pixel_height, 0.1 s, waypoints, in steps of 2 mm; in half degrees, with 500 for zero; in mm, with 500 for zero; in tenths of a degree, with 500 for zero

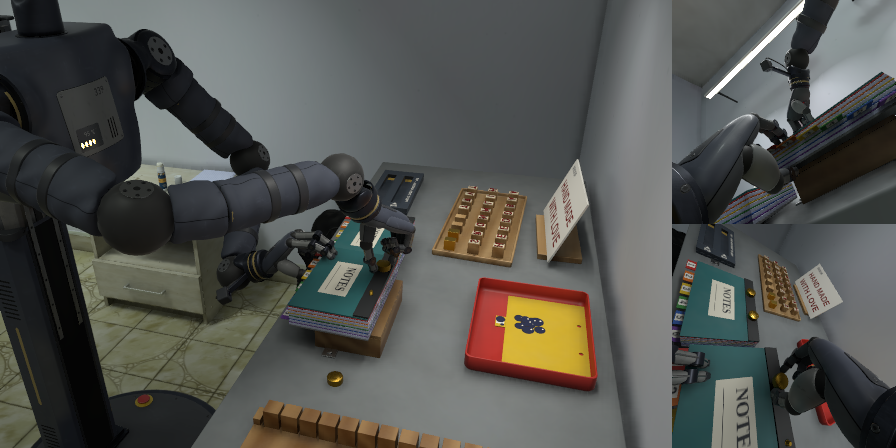R 75 543 925, 0 100 0, 80 0 60, 15, tips 15 26 124, 16 68 126, 6 43 73, -9 40 63, -21 38 58. L -26 585 989, 93 19 -30, -18 98 6, 35, tips 16 -23 124, 24 -73 125, 7 -72 124, -10 -43 56, -22 -42 51. Base. Camera 1433, -1 45 89, 100 2 0

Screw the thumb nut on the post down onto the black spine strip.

R382260445500446501498t500502500i500497499m500500501r499501503l500501502 L327264424500500501485t506450473i497525492m499522492r501500500l501501501 B500500500
